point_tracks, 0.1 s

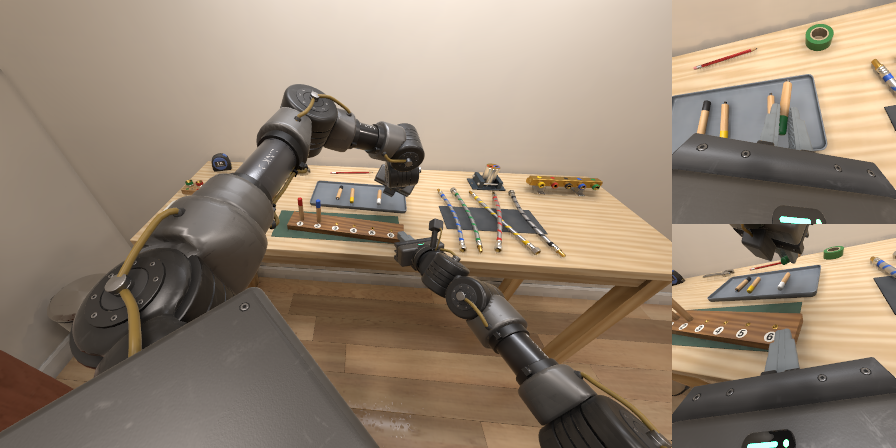R 187 35 734, -20 -35 92, 98 -13 16, 0. L 181 -125 855, 8 2 100, 88 47 -8, 13. Camera 536, 0 -76 -65
0: (422.5, 254.9, 0.625)
1: (397.8, 235.7, 0.733)
2: (404.4, 234.7, 0.736)
10: (395.2, 178.1, 0.736)
11: (394.3, 187.4, 0.854)
12: (385.4, 182.9, 0.857)

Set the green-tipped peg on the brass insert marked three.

0: (422.5, 256.1, 0.628)
1: (397.9, 237.6, 0.737)
2: (404.5, 236.6, 0.740)
10: (394.1, 175.8, 0.725)
11: (390.5, 187.1, 0.844)
12: (383.5, 182.0, 0.846)
